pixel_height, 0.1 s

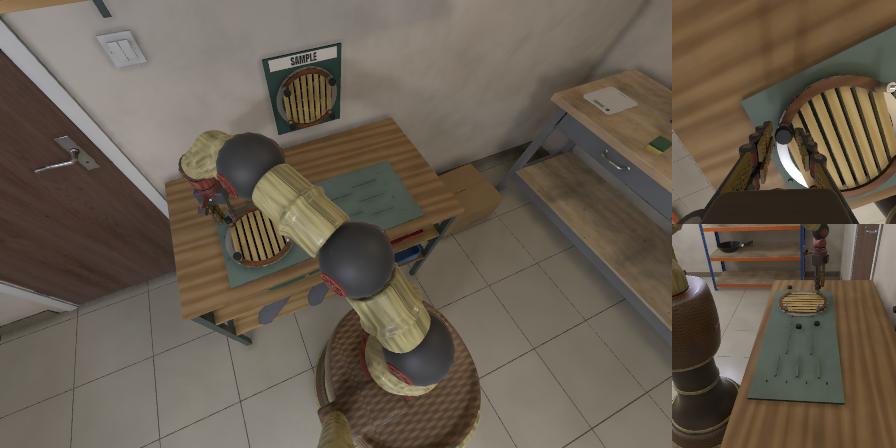R -396 862 534, -1 100 0, 100 1 0, 36. Camera 938, 0 86 51, 100 -1 0

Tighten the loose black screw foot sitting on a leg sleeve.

R226217076501443499500
